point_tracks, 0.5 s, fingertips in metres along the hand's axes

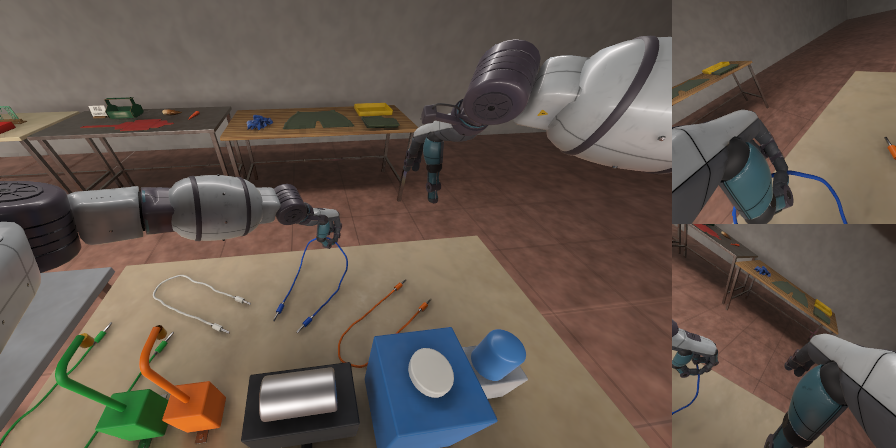R 205 -109 582, 0 76 65, -11 -65 75, 119, tips 21 -14 152, 30 130 154, 6 130 155. L -8 63 822, 22 81 54, -44 58 -69, 0, tips 24 -48 133, 28 -63 136, 9 -56 78. Base. Camera 1547, 0 -76 -65
0: (433.2, 127.5, 0.504)
1: (432.0, 194.0, 0.530)
2: (410.0, 164.5, 0.635)
3 thumb: (0.021, -0.014, 0.152)
4 index: (0.030, 0.130, 0.154)
5 middle: (0.006, 0.130, 0.155)
10: (324.0, 212.2, 0.757)
11: (331.4, 243.5, 0.815)
12: (334.0, 239.8, 0.829)
13 thumb: (0.024, -0.048, 0.133)
14 index: (0.028, -0.063, 0.136)
15 middle: (0.009, -0.056, 0.078)
base: (0.000, 0.000, 0.000)

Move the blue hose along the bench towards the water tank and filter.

0: (433.3, 127.5, 0.504)
1: (432.0, 194.1, 0.530)
2: (410.0, 164.6, 0.635)
10: (332.2, 222.6, 0.846)
11: (338.3, 249.9, 0.905)
12: (340.6, 246.5, 0.919)
13 thumb: (0.027, -0.066, 0.122)
14 index: (0.033, -0.043, 0.121)
